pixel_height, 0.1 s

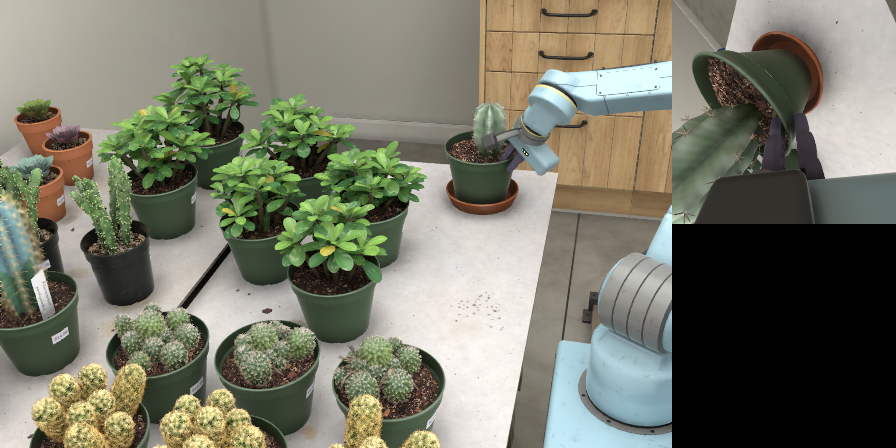R 282 729 1402, -35 83 44, 53 56 -64, 11. Camera 848, -4 52 85, 100 8 0

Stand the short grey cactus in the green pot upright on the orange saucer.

R507158119500500500515
